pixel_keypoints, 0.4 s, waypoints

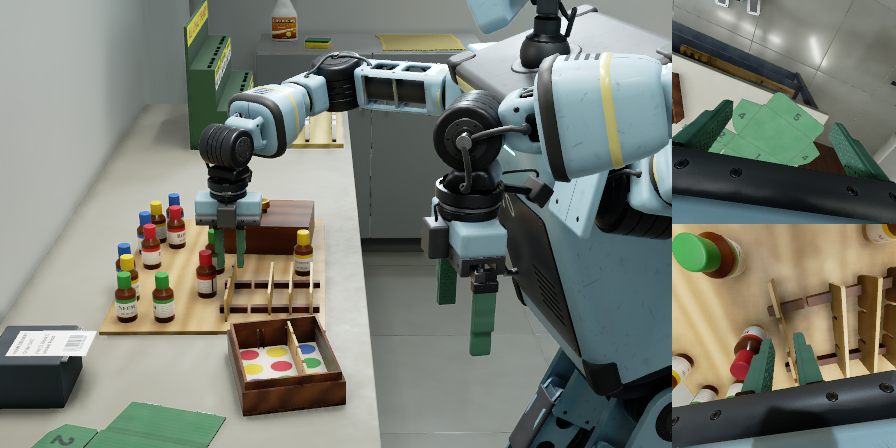R -185 63 1713, 0 93 36, 100 1 0, 23. L 136 100 1047, 0 93 37, 18 36 -91, 110. Base. Camera 761, 0 -93 -37

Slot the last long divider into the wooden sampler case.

R393485508384579508408579508 L629483500 B500500500
